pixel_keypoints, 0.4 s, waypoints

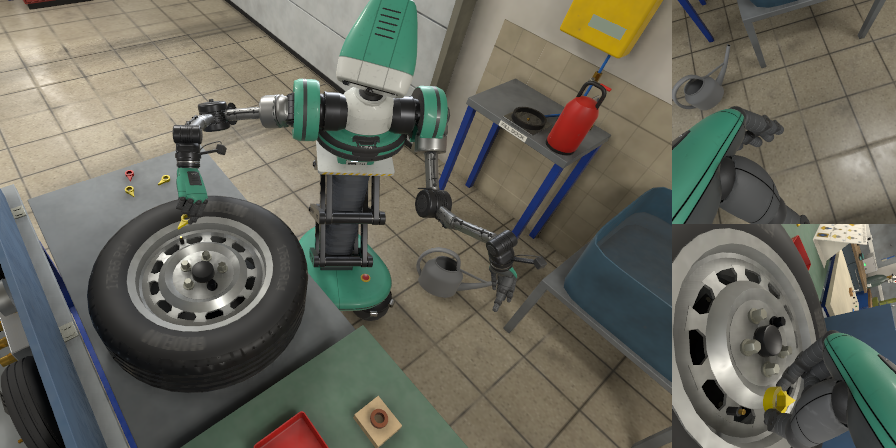R -406 -21 1199, -44 76 48, 58 65 -50, 12, tips 15 27 124, 15 62 125, 7 45 62, -10 44 55, -22 42 51. L 490 233 1288, -14 96 23, -60 10 -80, 96, tips 15 12 123, 21 -106 124, 4 -106 125, -13 -107 122, -28 -104 102. Base. Camera 1185, 11 -66 -74

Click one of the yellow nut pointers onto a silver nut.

R387471481371521477375528482t505540481i508462478m500500501r501499500l501500500 L673559500658623500669609500 B499500500
